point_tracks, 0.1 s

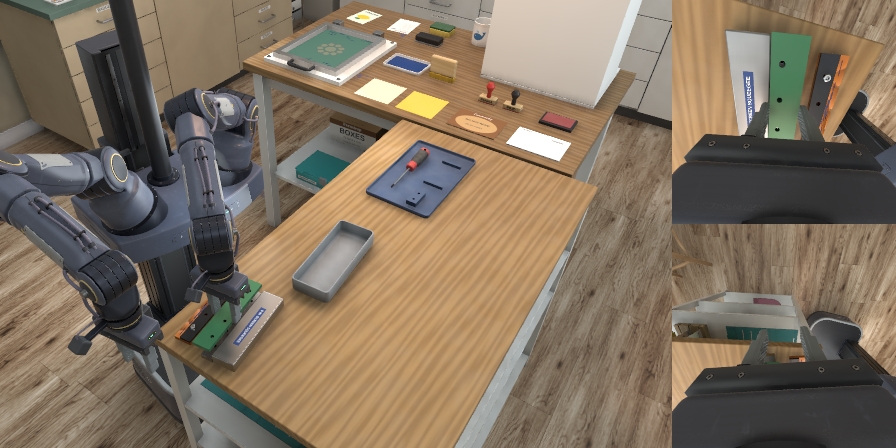R -362 251 1048, 0 75 66, -90 -30 33, 46. L -235 189 1210, -1 75 66, -89 -30 33, 41. Camera 996, 1 -75 -66
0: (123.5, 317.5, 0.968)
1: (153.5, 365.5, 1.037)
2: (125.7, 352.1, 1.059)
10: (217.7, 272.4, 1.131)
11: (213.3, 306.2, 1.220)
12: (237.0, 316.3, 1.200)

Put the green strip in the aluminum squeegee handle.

0: (123.5, 317.5, 0.969)
1: (153.4, 365.5, 1.037)
2: (125.7, 352.1, 1.059)
10: (219.1, 273.7, 1.134)
11: (216.0, 307.9, 1.222)
12: (235.8, 316.5, 1.205)
